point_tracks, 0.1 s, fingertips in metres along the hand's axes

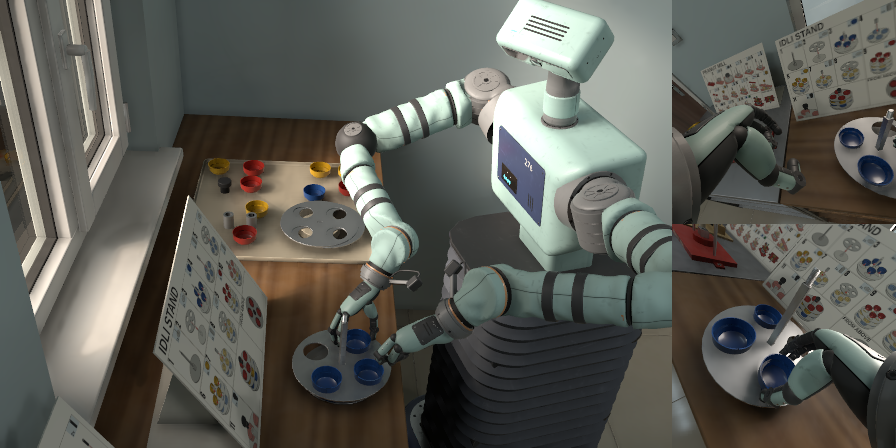R 42 226 1455, 6 93 36, -91 20 -36, 52, tips 13 7 104, 18 72 105, 3 72 105. L 100 213 1202, -24 57 78, 87 -24 44, 27, tips 14 -12 90, 13 -66 91, 5 -36 62. Base. Camera 1070, 5 -81 -58
0: (353.0, 283.3, 1.412)
1: (372.9, 333.9, 1.468)
2: (339.6, 343.4, 1.442)
3 thumb: (0.013, 0.007, 0.104)
4 index: (0.018, 0.072, 0.105)
5 middle: (0.003, 0.072, 0.105)
10: (421.5, 320.4, 1.108)
11: (408.5, 350.5, 1.212)
12: (384.6, 359.6, 1.192)
13 thumb: (0.014, -0.012, 0.090)
14 index: (0.013, -0.066, 0.091)
15 middle: (0.005, -0.036, 0.062)
base: (0.000, 0.000, 0.000)

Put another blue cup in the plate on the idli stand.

0: (352.7, 283.4, 1.412)
1: (374.1, 333.6, 1.469)
2: (338.2, 343.8, 1.441)
3 thumb: (0.013, 0.003, 0.104)
4 index: (0.018, 0.077, 0.105)
5 middle: (0.003, 0.077, 0.105)
10: (421.4, 320.7, 1.108)
11: (408.4, 350.8, 1.212)
12: (384.4, 360.0, 1.192)
14 index: (0.013, -0.066, 0.092)
15 middle: (0.005, -0.037, 0.062)
